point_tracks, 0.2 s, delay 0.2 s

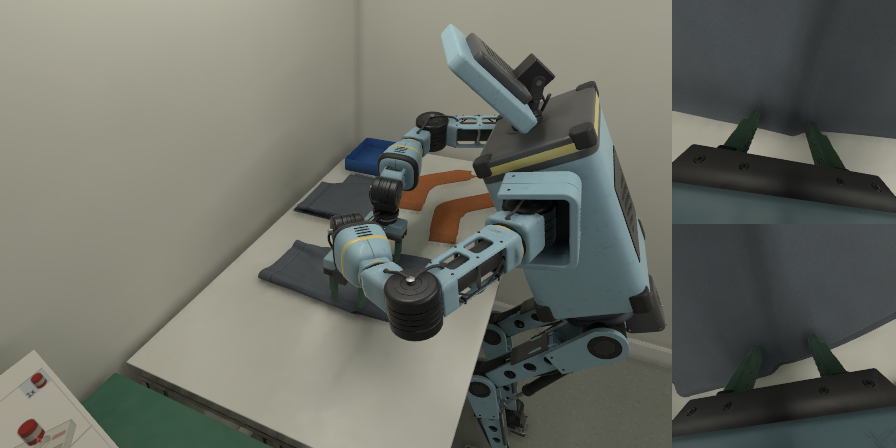R 140 87 1345, 3 84 55, -88 -24 41, 64. L 30 186 1185, 2 84 54, 88 24 -40, 64. Base. Camera 839, -2 -84 -55
0: (384.8, 218.3, 1.279)
1: (397.4, 257.3, 1.327)
2: (370.2, 249.6, 1.362)
10: (346.8, 258.7, 1.120)
11: (362.0, 301.7, 1.168)
12: (332.4, 291.5, 1.202)
base: (0.000, 0.000, 0.000)

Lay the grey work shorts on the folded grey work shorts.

0: (384.7, 221.4, 1.285)
1: (397.2, 260.2, 1.334)
2: (370.2, 252.5, 1.368)
10: (346.9, 262.9, 1.127)
11: (362.0, 305.5, 1.175)
12: (332.5, 295.3, 1.209)
